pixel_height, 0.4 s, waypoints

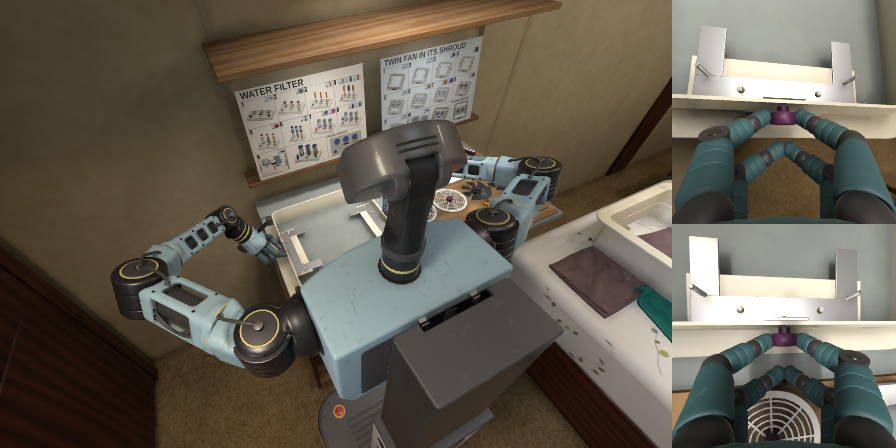R 150 783 803, -39 92 -3, -39 -13 91, 18, tips 18 -17 130, 19 18 130, -19 6 127, -19 -6 127. L -236 786 634, 52 85 10, 40 -14 -91, 19, tips 19 16 130, 19 -19 131, -19 -6 127, -19 6 127. Base. Camera 828, -4 72 70, 100 6 0

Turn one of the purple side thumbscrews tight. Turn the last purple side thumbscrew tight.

R391212045430500471486t500511496i500481493m500492496r500508496 L275253044571501529486t500490497i500520492m500508496r500492496 B500500500
